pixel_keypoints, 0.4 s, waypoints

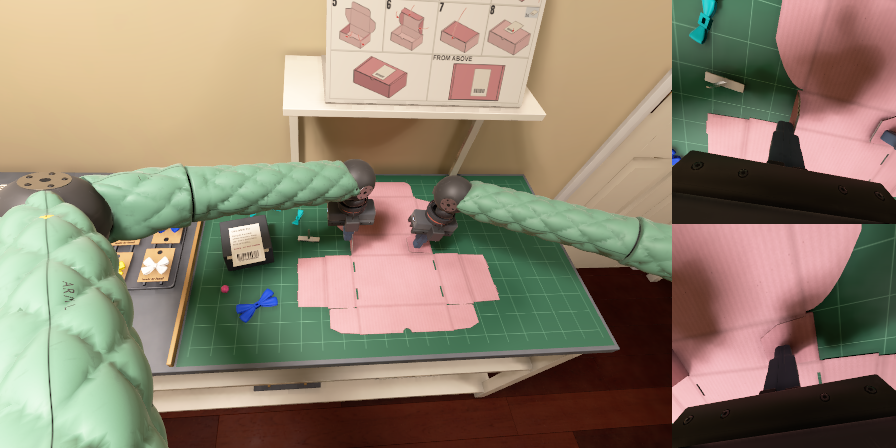R 230 54 947, -21 59 78, 98 8 20, 0. L 31 29 888, -5 59 80, 100 -2 8, 0. Base. Camera 796, 7 -59 -80

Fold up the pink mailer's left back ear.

R598492504576529503582529503 L529482528531522525524523527 B500500501
